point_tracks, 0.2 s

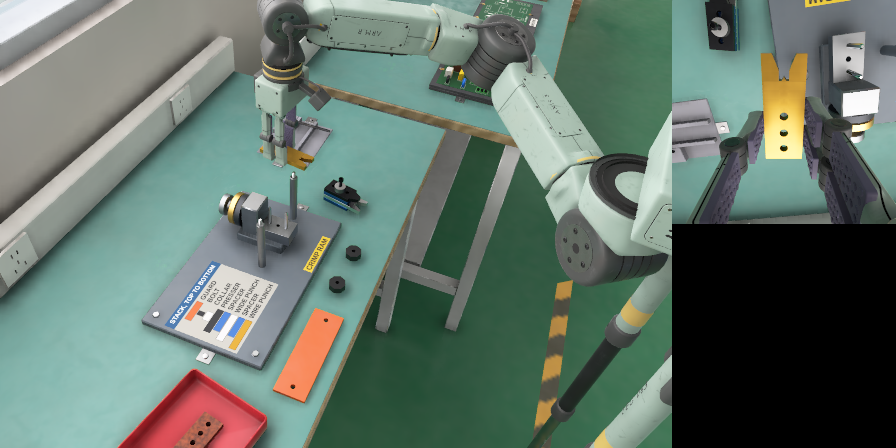R -95 -139 1038, -7 69 72, -49 60 -63, 33. Base. Camera 806, 6 -70 -71
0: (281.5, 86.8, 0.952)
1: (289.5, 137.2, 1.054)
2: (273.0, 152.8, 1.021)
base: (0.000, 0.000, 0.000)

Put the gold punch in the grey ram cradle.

0: (281.4, 111.9, 0.909)
1: (287.7, 163.1, 1.009)
2: (274.9, 178.4, 0.979)
